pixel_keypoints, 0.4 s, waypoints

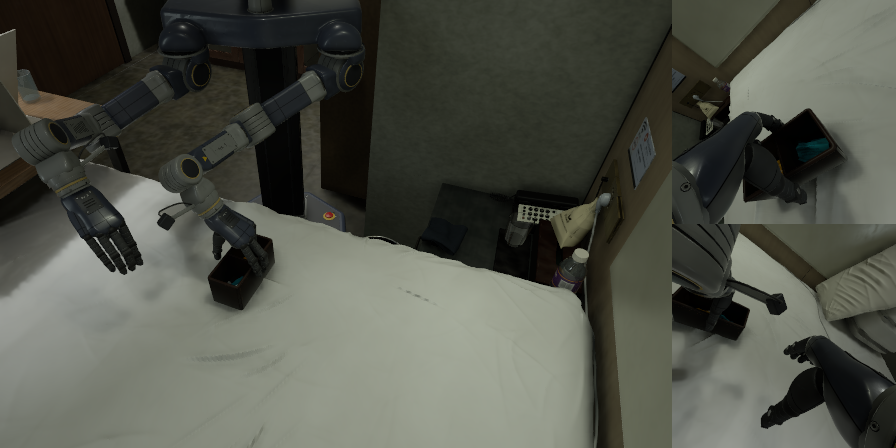R -431 48 906, -1 73 68, 76 45 -47, 96, tips 15 -10 124, 21 103 125, 4 104 125, -13 103 122, -28 102 103. L -221 88 1029, -1 73 68, -93 -26 27, 96, tips 15 10 123, 24 -104 125, 6 -104 126, -10 -40 66, -21 -40 59. Base. Camera 1481, 1 -73 -68

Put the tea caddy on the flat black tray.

R264466500t500499499i500500500m500500501r500500500l500500500 L396503506382548505425570505t500500500i500500500m500501500r500500500l500500500 B500500500
